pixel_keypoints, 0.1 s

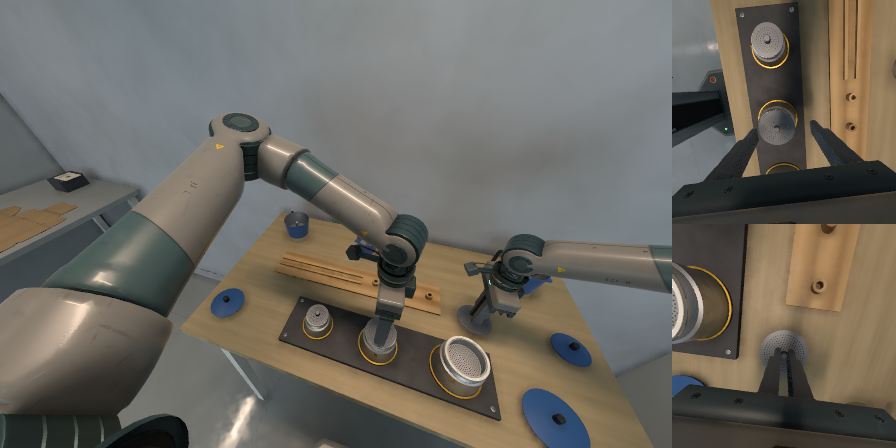R 400 264 640, 0 77 64, 31 -60 73, 12. L 112 228 543, 0 77 63, 26 -61 75, 96. Base. Camera 641, 0 -78 -63

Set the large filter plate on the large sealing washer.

R665586436645632448643620440 L550557574540575562545634567 B500500500
